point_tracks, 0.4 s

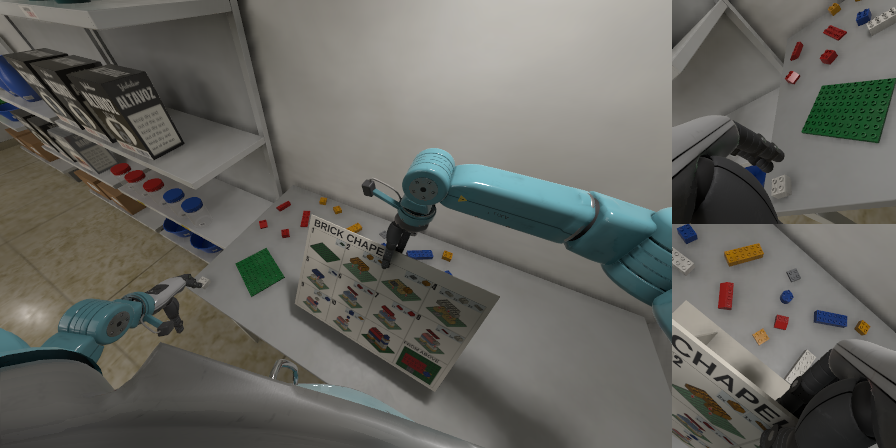R 113 85 501, -34 90 28, 45 -10 89, 0, tips 15 39 124, 21 50 125, 4 51 124. L -393 217 597, 0 67 75, 4 75 -66, 96, tips 15 12 123, 21 -106 124, 4 -106 125. Base. Head 14 49. Camera 744, 0 -66 -75
0: (408.6, 211.7, 0.467)
1: (384.6, 262.0, 0.492)
2: (386.8, 259.7, 0.510)
3: (0.015, 0.039, 0.124)
4: (0.021, 0.050, 0.125)
5: (0.004, 0.051, 0.124)
10: (161.5, 283.3, 0.508)
11: (178.5, 327.2, 0.559)
12: (195.7, 284.1, 0.636)
13: (0.015, 0.012, 0.123)
14: (0.021, -0.106, 0.124)
15: (0.004, -0.106, 0.125)
base: (0.000, 0.000, 0.000)
head: (0.252, 0.849)

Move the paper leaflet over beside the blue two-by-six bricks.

0: (461.2, 219.8, 0.451)
1: (427.8, 268.0, 0.481)
2: (429.7, 266.2, 0.497)
3: (0.020, 0.072, 0.107)
4: (0.019, 0.028, 0.113)
5: (0.005, 0.040, 0.118)
10: (161.5, 283.4, 0.508)
11: (178.5, 327.2, 0.559)
12: (195.7, 284.1, 0.636)
head: (0.251, 0.849)
